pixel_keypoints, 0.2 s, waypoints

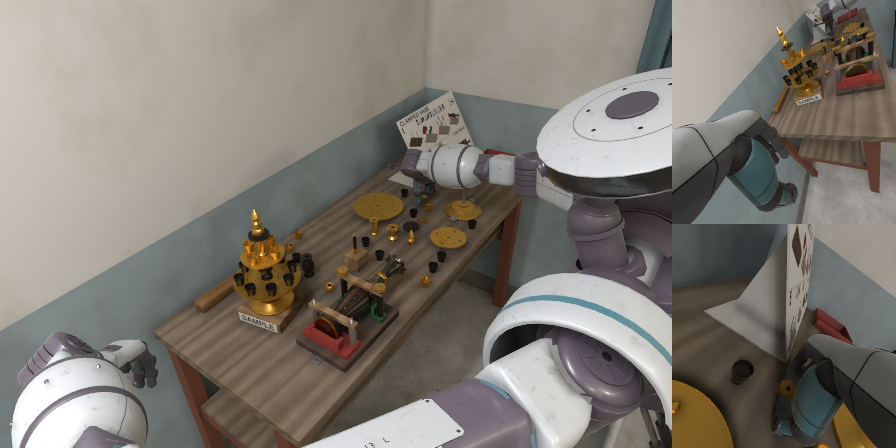R 346 -94 1869, 8 81 58, 63 -50 60, 11, tips 24 35 132, 26 80 135, 9 54 80. L -387 336 950, 7 83 55, 1 55 -83, 43, tips 21 -26 153, 30 -89 155, 5 -90 155. Base. Camera 983, -7 -83 -56

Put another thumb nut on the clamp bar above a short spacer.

R587418491585461493588457490t501503499i501494498m500501498 L287689500301773498312729503t500500500i500500500m500500500 B500500500
